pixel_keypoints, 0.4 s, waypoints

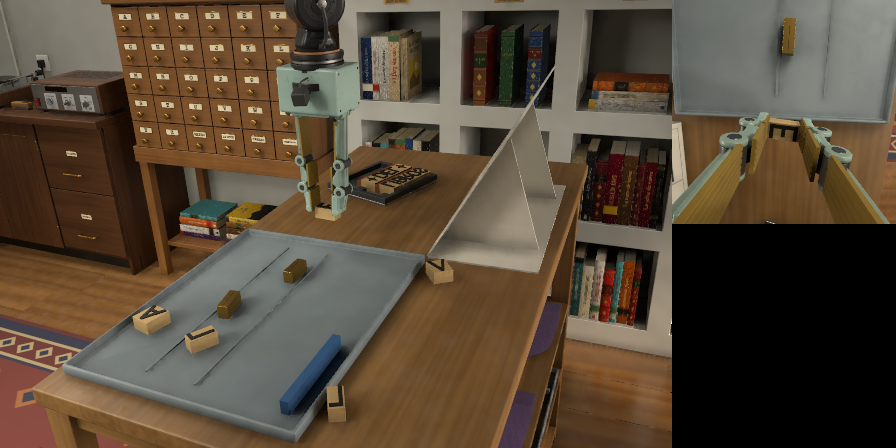R -19 -46 1166, 5 92 39, -86 -16 49, 41. Camera 533, -6 -91 -41

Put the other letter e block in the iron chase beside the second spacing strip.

R505340591520430591497424588
